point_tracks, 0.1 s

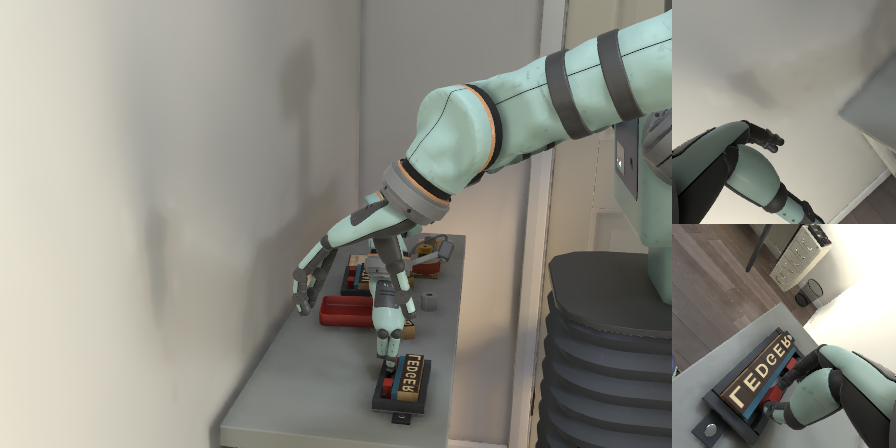R 77 187 1047, 2 86 51, -19 50 -84, 7, tips 14 26 104, 14 53 105, 6 38 53. L 21 78 721, 0 96 29, 98 6 -19, 81, tips 13 10 103, 18 -89 104, 3 -90 105. Base. Camera 513, 0 -96 -28
0: (391.7, 287.2, 0.985)
1: (391.2, 351.2, 1.058)
2: (388.8, 363.9, 1.035)
3: (0.014, 0.026, 0.104)
4: (0.014, 0.053, 0.105)
5: (0.006, 0.038, 0.053)
10: (357.8, 182.7, 0.687)
11: (408.8, 308.5, 0.712)
12: (305.6, 300.3, 0.731)
13: (0.013, 0.010, 0.103)
14: (0.018, -0.089, 0.104)
15: (0.003, -0.090, 0.105)
base: (0.000, 0.000, 0.000)

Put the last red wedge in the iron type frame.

0: (394.2, 282.5, 1.000)
1: (391.7, 354.2, 1.058)
2: (389.9, 362.2, 1.040)
3: (0.015, 0.039, 0.100)
4: (0.015, 0.040, 0.101)
10: (357.9, 182.8, 0.687)
11: (408.9, 308.6, 0.712)
12: (305.6, 300.4, 0.731)
